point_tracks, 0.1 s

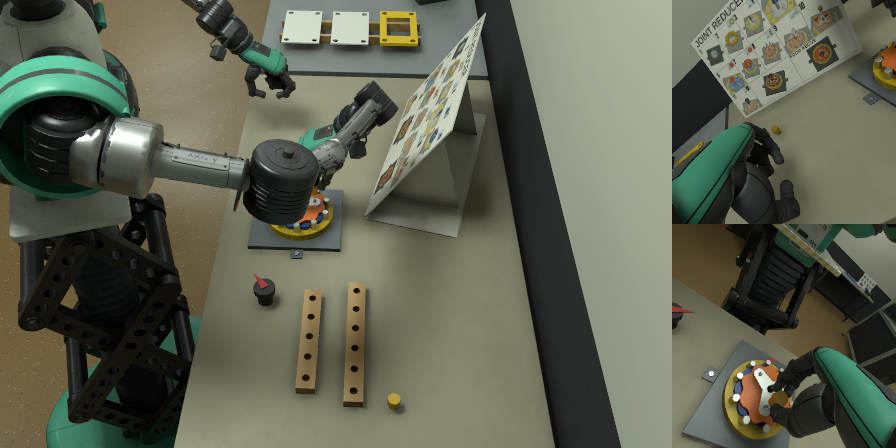R -42 -79 1395, -4 70 72, -99 -13 8, 13, tips 15 33 124, 24 61 125, 6 62 125, -10 42 56, -22 42 51. L -144 -280 1600, 1 70 72, -100 -3 3, 11, tips 17 -28 106, 17 -66 108, 6 -44 74, -10 -40 66, -21 -39 59. Base. Camera 1051, 0 -70 -72
0: (314.4, 134.0, 1.309)
1: (321.7, 183.5, 1.394)
2: (304.8, 181.3, 1.397)
3: (0.015, 0.033, 0.124)
4: (0.024, 0.061, 0.125)
5: (0.006, 0.062, 0.125)
6: (-0.010, 0.042, 0.056)
7: (-0.022, 0.042, 0.051)
10: (266.5, 50.8, 1.514)
11: (263.5, 97.4, 1.600)
12: (277.4, 97.7, 1.599)
13: (0.017, -0.028, 0.106)
14: (0.017, -0.066, 0.108)
15: (0.006, -0.044, 0.074)
16: (-0.010, -0.040, 0.066)
17: (-0.021, -0.039, 0.059)
base: (0.000, 0.000, 0.000)

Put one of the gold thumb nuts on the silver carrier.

0: (314.1, 131.9, 1.321)
1: (318.3, 180.6, 1.406)
2: (308.1, 180.0, 1.406)
3: (0.017, 0.044, 0.121)
4: (0.023, 0.055, 0.124)
5: (0.006, 0.056, 0.123)
7: (-0.021, 0.041, 0.052)
10: (266.3, 50.8, 1.514)
11: (263.4, 97.4, 1.600)
12: (277.3, 97.7, 1.599)
13: (0.018, -0.028, 0.106)
14: (0.018, -0.066, 0.107)
